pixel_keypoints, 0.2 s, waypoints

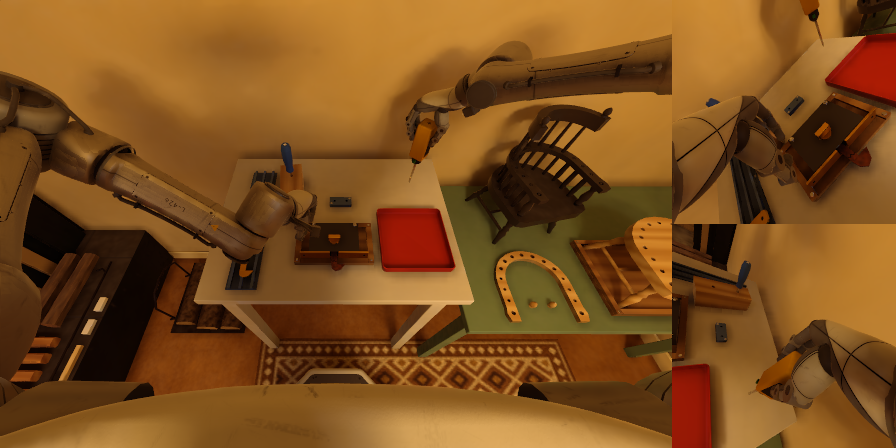R 230 -230 705, 2 55 84, -75 -54 38, 36, tips 14 23 134, 24 75 135, 7 75 135, -11 75 131. L -74 7 681, 0 57 82, -29 79 -55, 13, tips 16 -30 122, 18 -71 123, 7 -47 80, -11 -43 71. Base. Head 0 55. Camera 684, 0 -57 -82

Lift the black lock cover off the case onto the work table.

R611308520604374524589367511t504539487i498478493m500488496r500495499 L473462510474516505479497512t500500500i500500499m500500500r500500500 B500500500
